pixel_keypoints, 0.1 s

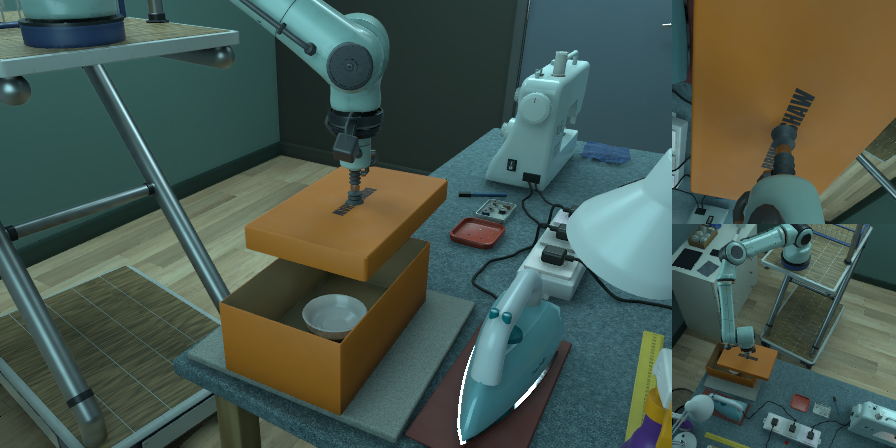R 25 -29 756, 1 90 43, -100 4 -8, 0. Camera 477, 0 -90 -44

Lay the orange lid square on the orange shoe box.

R505358447513492451497494451
